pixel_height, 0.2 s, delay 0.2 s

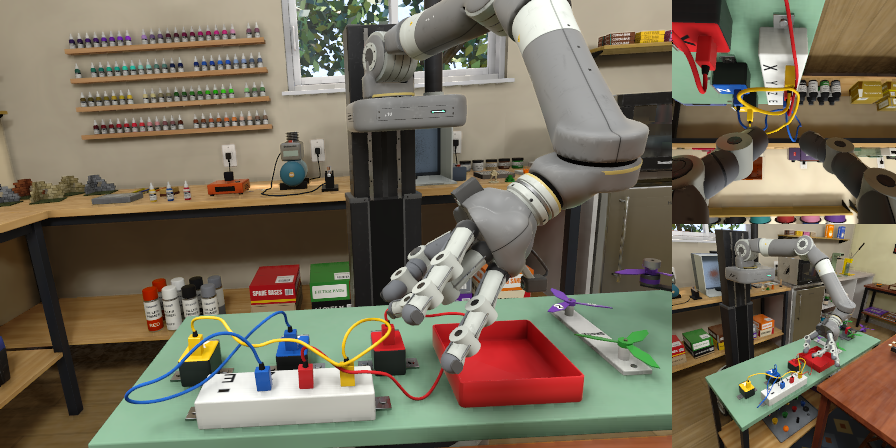R 68 205 465, -82 57 -4, 1 -5 -100, 26, tips 0 -26 176, 30 125 157, 0 24 178, -30 124 157. Base. Camera 354, -1 23 97, 100 6 0

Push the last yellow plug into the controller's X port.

R397279160501494497522t500489500i500499501m500511500r500500500 B500500500
